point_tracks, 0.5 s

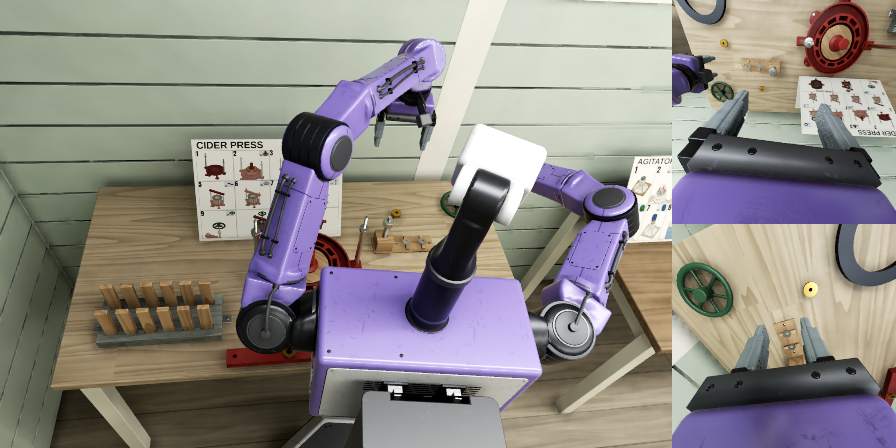R 371 -26 1397, -9 62 78, -1 78 -63, 45. L 146 -189 1117, -9 62 78, -100 -7 -6, 94. Base. Camera 1198, 9 -62 -78
0: (478.9, 184.9, 1.304)
1: (463.6, 205.0, 1.418)
2: (467.2, 222.7, 1.377)
10: (410.5, 96.4, 1.024)
11: (374.4, 137.8, 1.114)
12: (423.9, 142.0, 1.121)
base: (0.000, 0.000, 0.000)

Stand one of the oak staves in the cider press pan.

0: (478.9, 184.9, 1.304)
1: (463.7, 205.0, 1.417)
2: (467.2, 222.7, 1.376)
10: (410.5, 96.6, 1.024)
11: (374.4, 137.9, 1.113)
12: (423.9, 142.1, 1.120)
base: (0.000, 0.000, 0.278)
